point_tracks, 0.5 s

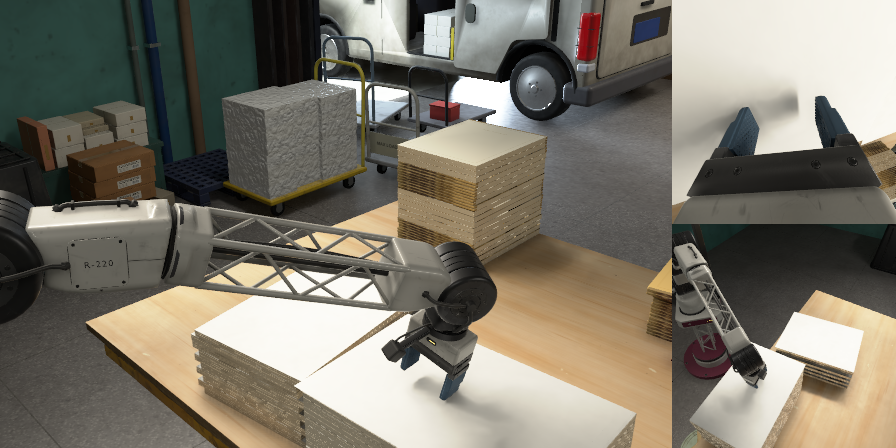R 151 240 1164, -14 82 55, -71 -47 52, 71. Camera 1765, -3 -91 -41
0: (446.0, 316.6, 1.098)
1: (451.4, 389.5, 1.140)
2: (407.6, 356.6, 1.188)

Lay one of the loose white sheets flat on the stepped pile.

0: (377.0, 267.6, 1.172)
1: (412.1, 339.3, 1.167)
2: (371.2, 331.6, 1.233)
